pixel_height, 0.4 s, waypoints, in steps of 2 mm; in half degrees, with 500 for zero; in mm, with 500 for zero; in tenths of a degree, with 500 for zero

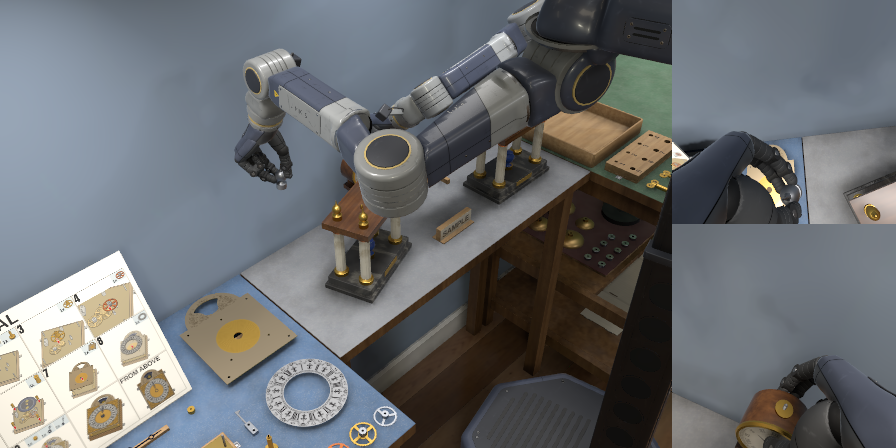R -3 881 1306, -33 94 -10, -64 -15 75, 39, tips 14 20 124, 24 74 125, 6 74 125, -10 41 57, -21 40 52. L -154 735 1051, 37 93 -1, 86 -34 -37, 14, tips 15 -31 124, 24 -60 125, 7 -60 125, -10 -43 56, -22 -41 51. Base. Camera 1889, -4 63 77, 100 7 0

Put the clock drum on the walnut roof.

R341142538500485504485t504529492i498486497m499487496r499501499l500502498 L278172577500500500486t503482494i498509497m500506498r500500500l501501500 B500500500
